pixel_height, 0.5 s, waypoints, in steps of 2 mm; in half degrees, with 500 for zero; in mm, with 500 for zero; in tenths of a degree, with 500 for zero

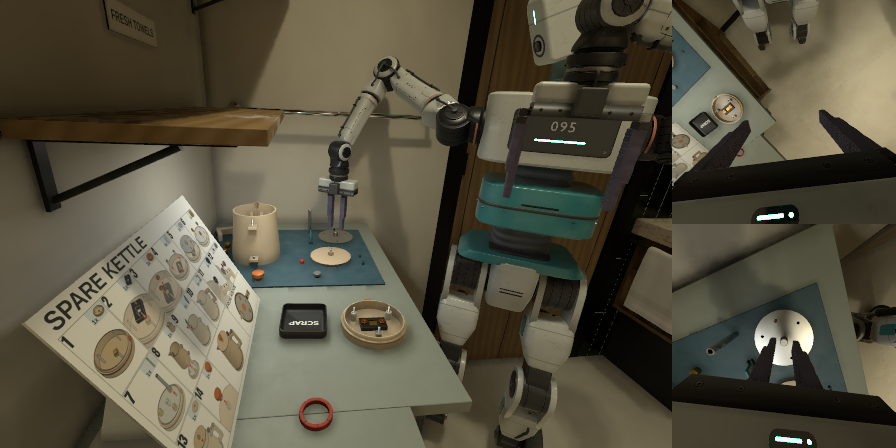R 19 405 1074, 0 100 0, 92 0 -39, 30. L 359 123 503, 0 100 0, 92 0 -40, 128. Base. Camera 1261, 2 35 94, 100 -5 0

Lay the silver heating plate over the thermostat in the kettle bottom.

R335231414500501499500 L555195569 B500500500
